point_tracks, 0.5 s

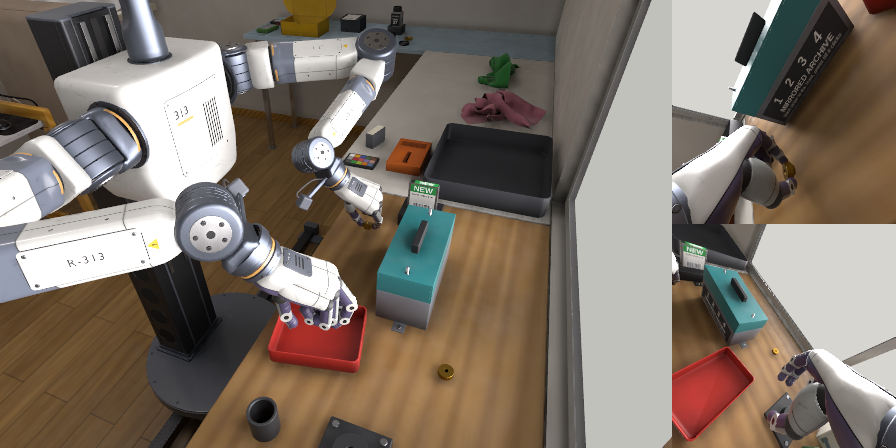R -32 132 608, 3 79 61, 99 -8 6, 44, tips 15 18 124, 24 76 125, 6 76 125, -10 40 66, -21 39 60. L 74 -2 1021, 17 54 82, -91 -24 35, 10, tips 15 -30 124, 15 -65 125, 7 -45 62, -10 -43 56, -22 -41 51. Base. Camera 659, -3 -79 -62
0: (306.5, 253.2, 0.534)
1: (289.6, 318.8, 0.606)
2: (334.6, 314.4, 0.610)
3: (0.015, 0.018, 0.124)
4: (0.024, 0.076, 0.125)
5: (0.006, 0.076, 0.125)
6: (-0.010, 0.040, 0.066)
7: (-0.021, 0.039, 0.060)
10: (360.0, 192.0, 0.922)
11: (360.4, 220.8, 1.026)
12: (372.2, 223.8, 1.016)
13: (0.015, -0.030, 0.124)
14: (0.015, -0.065, 0.125)
15: (0.007, -0.045, 0.062)
16: (-0.010, -0.043, 0.056)
17: (-0.022, -0.041, 0.051)
base: (0.000, 0.000, 0.000)

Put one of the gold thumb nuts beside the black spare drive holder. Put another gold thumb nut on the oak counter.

0: (306.3, 253.0, 0.534)
1: (289.6, 318.7, 0.606)
2: (334.6, 314.2, 0.610)
3: (0.015, 0.017, 0.124)
5: (0.006, 0.077, 0.125)
6: (-0.010, 0.040, 0.065)
10: (360.8, 208.1, 0.942)
11: (369.7, 216.5, 1.058)
12: (377.4, 218.4, 1.051)
13: (0.016, -0.043, 0.120)
14: (0.017, -0.052, 0.121)
16: (-0.010, -0.044, 0.055)
17: (-0.021, -0.041, 0.051)
